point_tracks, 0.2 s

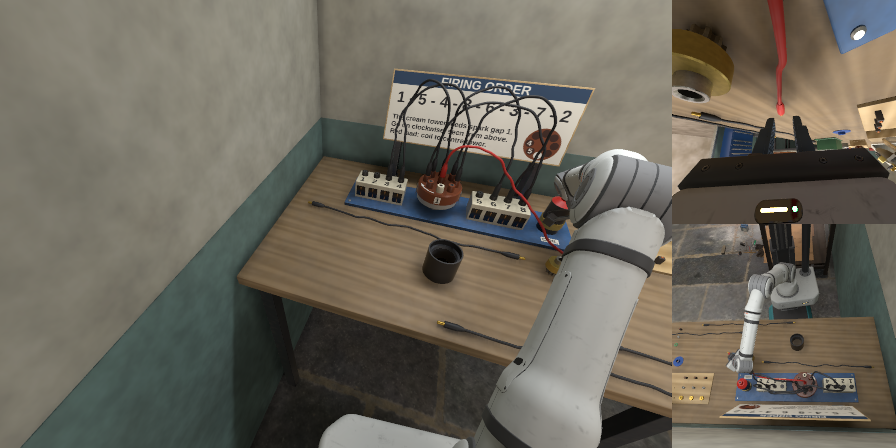R 643 110 687, 41 91 5, 79 -38 48, 25. Base. Camera 599, 0 -73 -68
0: (592.5, 223.2, 0.681)
1: (608.4, 274.6, 0.676)
2: (614.8, 265.8, 0.698)
base: (0.000, 0.000, 0.000)

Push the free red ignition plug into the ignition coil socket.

0: (597.7, 234.6, 0.681)
1: (612.2, 286.8, 0.674)
2: (619.0, 278.2, 0.696)
